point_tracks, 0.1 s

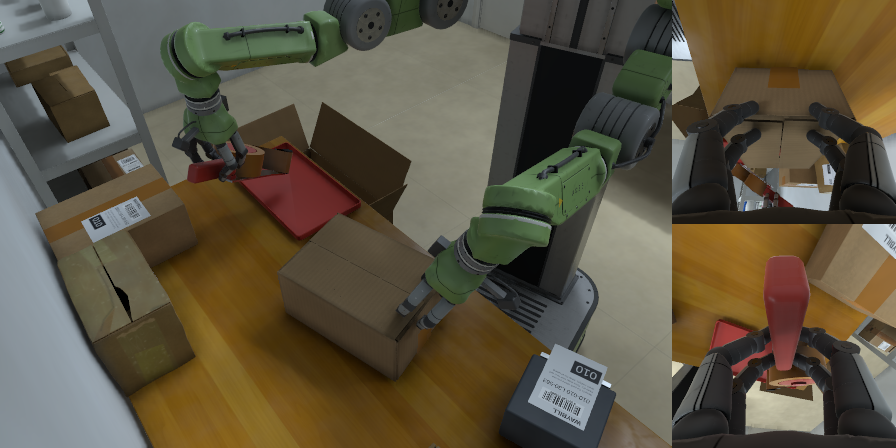R -224 -110 1033, 1 63 77, -90 -33 28, 15, tips 18 -16 145, 18 16 146, -18 15 146, -18 -16 146. L 139 117 830, -29 50 82, -59 58 -56, 55, tips 18 35 146, 18 -36 147, -18 -36 147, -18 37 146. Base. Camera 1536, -7 -72 -69
0: (207.3, 117.7, 0.941)
1: (227.0, 169.1, 1.028)
2: (211.7, 163.7, 1.038)
3: (0.018, -0.016, 0.145)
4: (0.018, 0.016, 0.146)
5: (-0.018, 0.015, 0.146)
6: (-0.018, -0.016, 0.146)
10: (461.4, 264.5, 0.732)
11: (412.3, 314.7, 0.809)
12: (436.0, 282.7, 0.851)
13: (0.018, 0.035, 0.146)
14: (0.018, -0.036, 0.147)
15: (-0.018, -0.036, 0.147)
16: (-0.018, 0.037, 0.146)
base: (0.000, 0.000, 0.000)

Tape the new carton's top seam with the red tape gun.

0: (203.3, 102.3, 0.942)
1: (219.0, 160.3, 1.016)
2: (211.6, 156.8, 1.026)
3: (0.018, 0.010, 0.131)
4: (0.018, -0.022, 0.124)
5: (-0.018, -0.025, 0.121)
6: (-0.018, 0.023, 0.122)
10: (460.1, 266.7, 0.740)
11: (412.4, 316.8, 0.816)
12: (435.7, 285.0, 0.858)
13: (0.019, 0.035, 0.146)
14: (0.018, -0.036, 0.146)
15: (-0.018, -0.037, 0.148)
16: (-0.018, 0.039, 0.147)
